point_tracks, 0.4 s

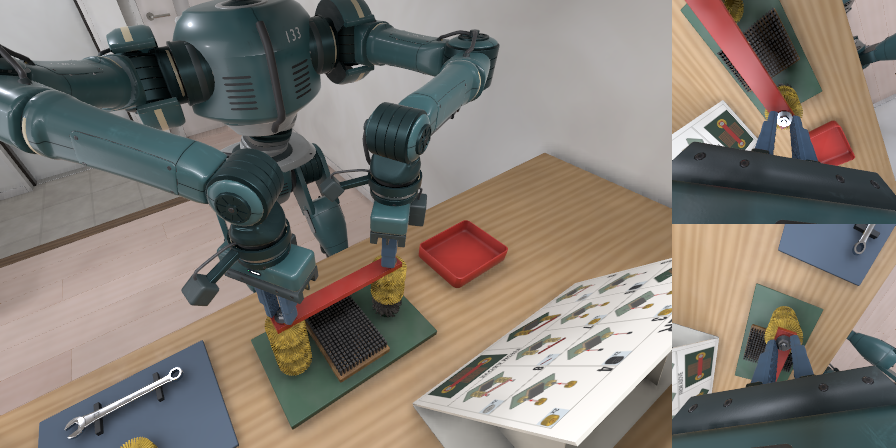R -77 120 477, 6 75 66, -90 -24 36, 19. L 85 47 544, 6 74 67, 23 -66 72, 19. Base. Camera 571, -6 -75 -66
0: (263.0, 249.0, 0.398)
1: (292.0, 314.2, 0.470)
2: (268.2, 304.8, 0.484)
10: (392.6, 191.8, 0.464)
11: (389.9, 243.8, 0.558)
12: (387.0, 261.6, 0.530)
base: (0.000, 0.000, 0.000)

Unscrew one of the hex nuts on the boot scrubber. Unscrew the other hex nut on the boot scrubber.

0: (262.7, 248.2, 0.398)
1: (281.6, 320.9, 0.462)
2: (278.4, 297.9, 0.491)
10: (392.3, 191.9, 0.464)
11: (399.0, 248.1, 0.550)
12: (377.9, 257.0, 0.538)
